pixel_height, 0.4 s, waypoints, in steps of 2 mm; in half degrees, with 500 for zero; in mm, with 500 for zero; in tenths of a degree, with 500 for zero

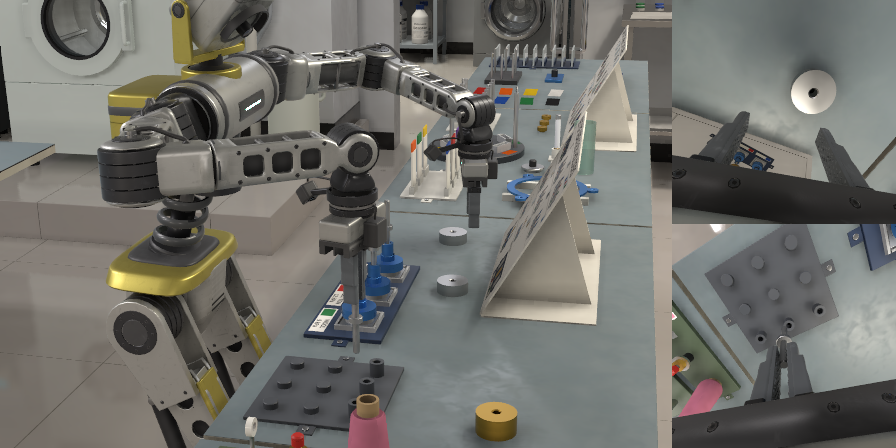R 12 581 1406, 0 100 0, 48 0 88, 9. L 254 680 2034, 0 100 0, 7 0 100, 76. Base. Camera 1567, -1 32 95, 100 2 0

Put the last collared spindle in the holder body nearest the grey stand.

R355244502500500500497 L472214444
